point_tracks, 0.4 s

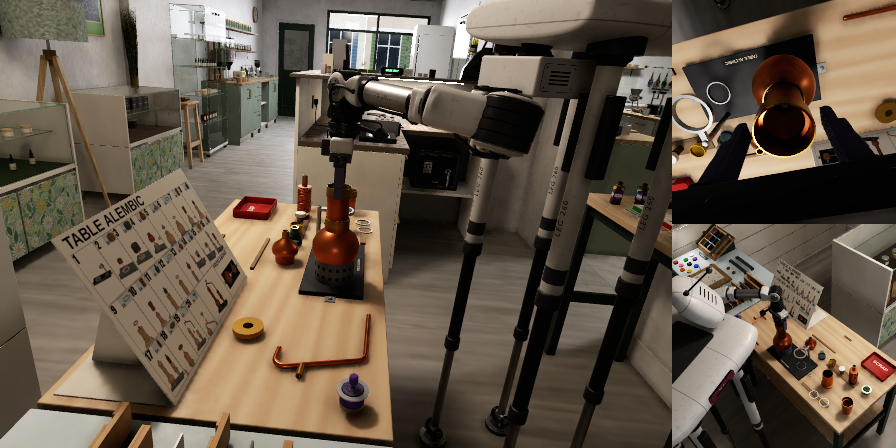R 7 -79 993, -7 93 35, -7 34 -94, 74. Base. Camera 511, 6 -93 -35
0: (342.1, 135.4, 0.951)
1: (339.5, 182.9, 1.037)
2: (336.8, 193.9, 0.949)
base: (0.000, 0.000, 0.000)

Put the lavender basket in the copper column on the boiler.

0: (343.4, 124.8, 0.941)
1: (340.1, 175.6, 1.009)
2: (338.6, 181.8, 0.957)
